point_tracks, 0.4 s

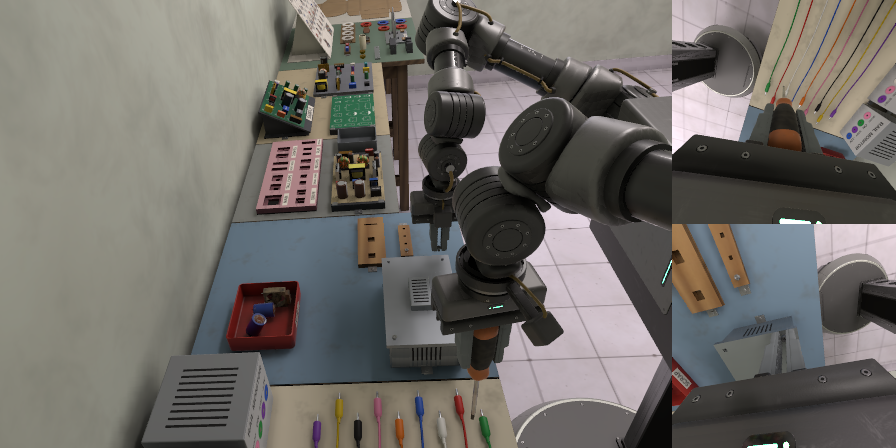R 210 40 1029, 10 78 62, 99 -6 -9, 8. L 173 156 608, 10 79 61, -99 16 -5, 29. Camera 782, -10 -79 -61
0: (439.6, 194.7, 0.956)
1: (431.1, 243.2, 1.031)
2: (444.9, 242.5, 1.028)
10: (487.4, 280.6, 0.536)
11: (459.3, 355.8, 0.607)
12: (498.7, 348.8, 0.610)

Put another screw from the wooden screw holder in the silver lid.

0: (443.3, 199.8, 0.950)
1: (436.5, 248.3, 1.025)
2: (446.5, 247.7, 1.023)
10: (487.3, 279.6, 0.536)
11: (470.9, 352.9, 0.608)
12: (487.2, 350.0, 0.609)
